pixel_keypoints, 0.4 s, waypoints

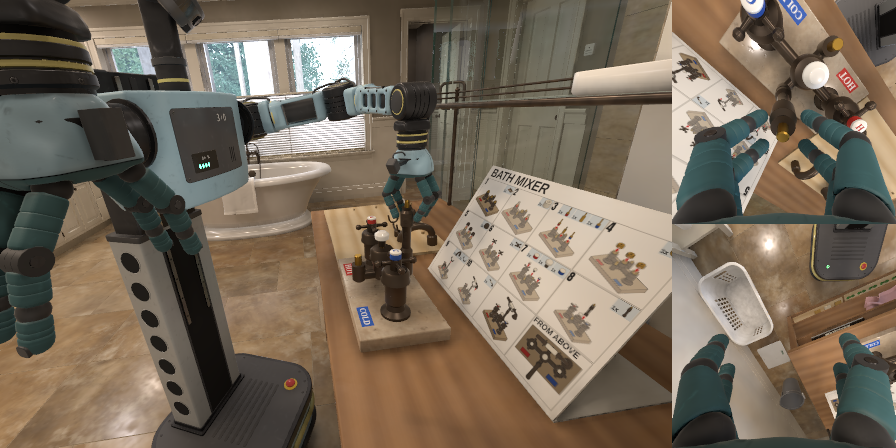R -179 40 243, 7 93 36, 29 -36 89, 112, tips 19 -66 131, 19 66 131, -19 66 131, -19 -66 131. L 160 -27 645, 7 93 36, -78 -17 60, 33, tips 19 25 131, 19 -24 131, -19 -25 131, -19 25 131. Base. Camera 416, -7 -93 -36

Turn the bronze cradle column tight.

R220339500179654499341523500 L565396505554483465574477543t500500500i500500500m500501500r500500500 B500500500
